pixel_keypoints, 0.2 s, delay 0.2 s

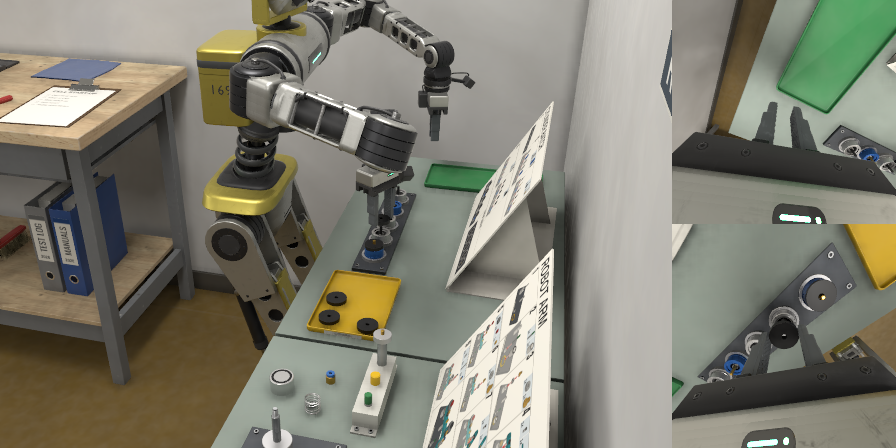R 97 -17 1578, 1 88 48, -71 35 -62, 38. L 255 -233 1902, 1 88 48, -1 48 -88, 20. Base. Camera 821, -1 -87 -48

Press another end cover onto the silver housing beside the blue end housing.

R545412500552483498537494502 L599298500 B500500500
